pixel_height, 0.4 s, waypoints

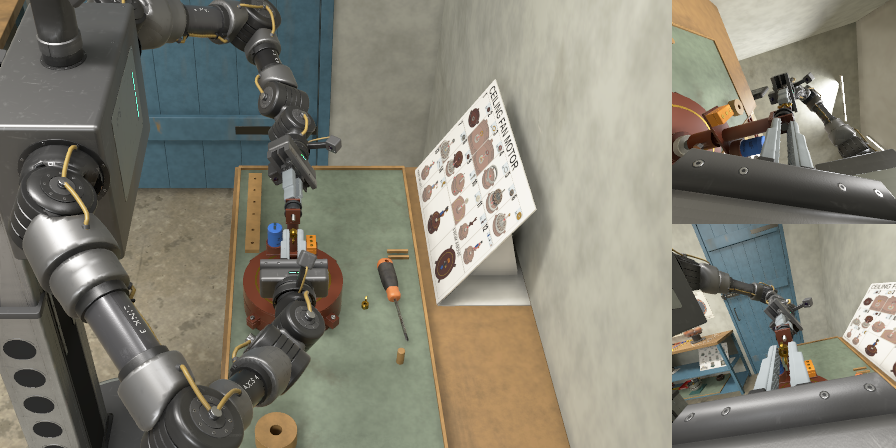R -37 1031 1058, -5 0 100, 100 0 5, 14. L -42 1033 1159, 5 1 -100, -49 -87 -3, 11. Base. Camera 1294, 2 69 73, 100 -4 0

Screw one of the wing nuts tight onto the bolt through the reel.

R293236262500500500486 L292199261500500500489 B500500500
